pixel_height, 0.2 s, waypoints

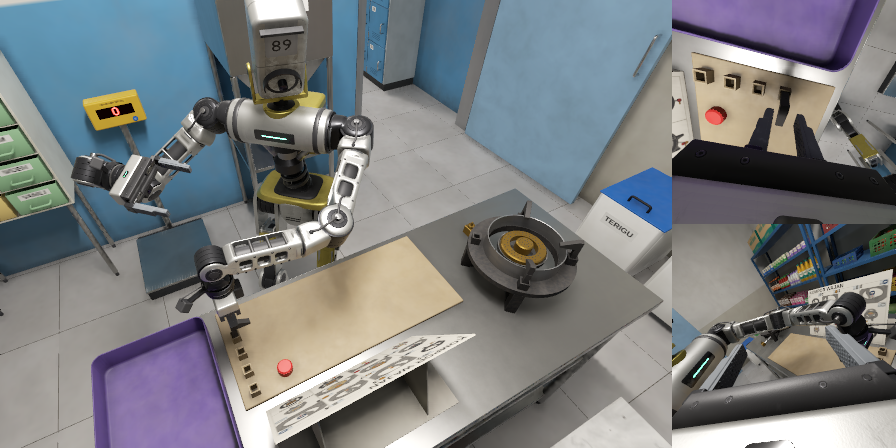R -366 544 647, 97 10 -20, -22 28 -93, 110. L -267 824 492, -1 100 0, -46 0 89, 30. Base. Camera 946, 0 71 70, 100 1 0

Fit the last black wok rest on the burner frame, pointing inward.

R174189402 L232320100 B500500500
